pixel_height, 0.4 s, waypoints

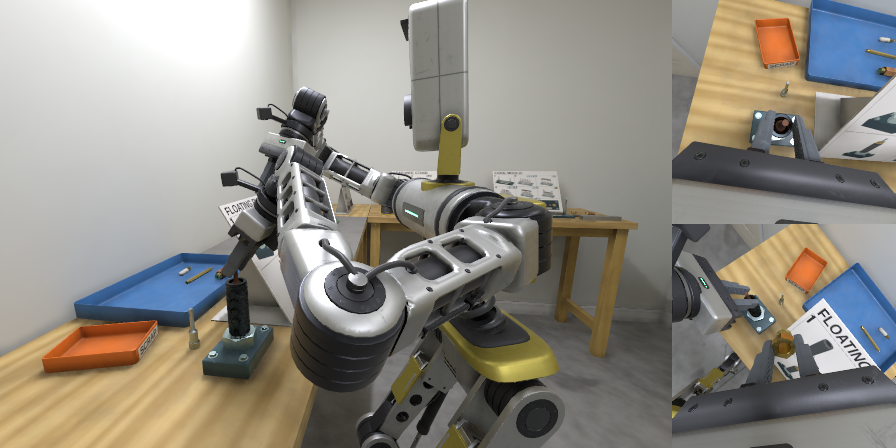R -143 70 659, -42 87 -27, -79 -21 57, 28. L -178 186 531, -58 80 14, 24 0 97, 26. Base. Camera 364, 0 20 98, 100 0 0

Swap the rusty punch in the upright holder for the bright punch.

R267191294501500500490 L234265179500500500474 B499500500
